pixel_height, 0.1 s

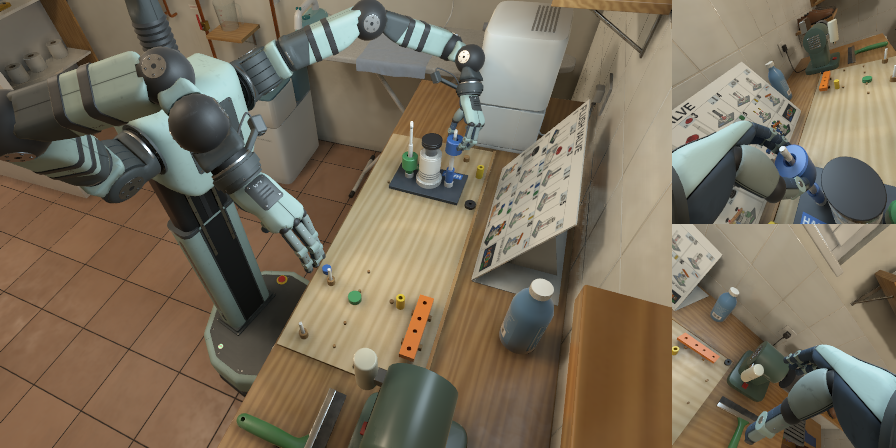R -108 466 384, 0 100 0, 81 0 -59, 81, tips 13 -10 103, 18 89 104, 3 90 105, -11 90 102. L 246 705 879, -36 92 -15, -39 0 92, 35, tips 13 -13 104, 19 -61 105, 5 -60 105, -9 -36 46. Base. Camera 883, -7 75 66, 100 9 0

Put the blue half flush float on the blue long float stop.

L455143170500500500485t502478495i500512498m500511496r500500500 B500500500
